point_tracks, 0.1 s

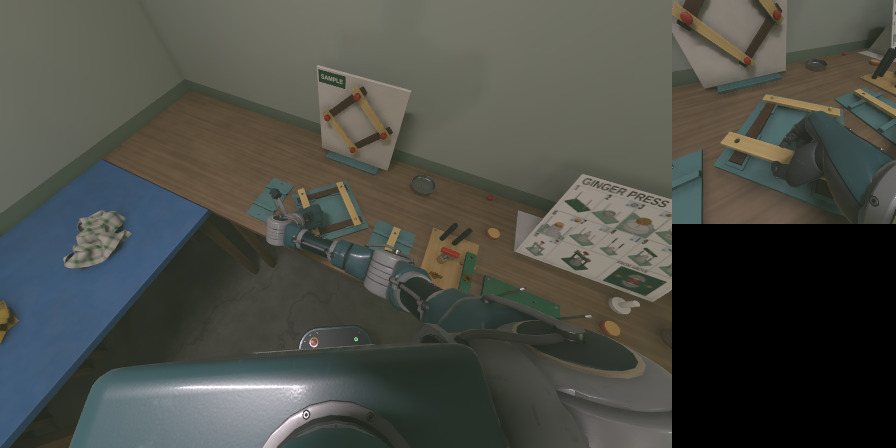R -101 -48 831, -19 -10 98, 94 -30 16, 12, tips 15 27 124, 15 63 125, 7 45 63, -10 43 56, -21 40 53. Base. Head -4 62. Camera 766, 0 -47 -88
0: (310.5, 211.8, 0.714)
1: (303.6, 211.4, 0.828)
2: (311.8, 208.9, 0.833)
3: (0.015, 0.027, 0.124)
4: (0.015, 0.063, 0.125)
5: (0.007, 0.045, 0.063)
6: (-0.010, 0.043, 0.056)
7: (-0.021, 0.040, 0.053)
base: (0.000, 0.000, 0.000)
head: (-0.062, 1.082)

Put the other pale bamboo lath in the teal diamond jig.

0: (311.0, 213.1, 0.721)
1: (305.5, 212.1, 0.837)
2: (310.7, 210.5, 0.840)
3: (0.017, 0.044, 0.120)
4: (0.017, 0.048, 0.120)
7: (-0.020, 0.040, 0.053)
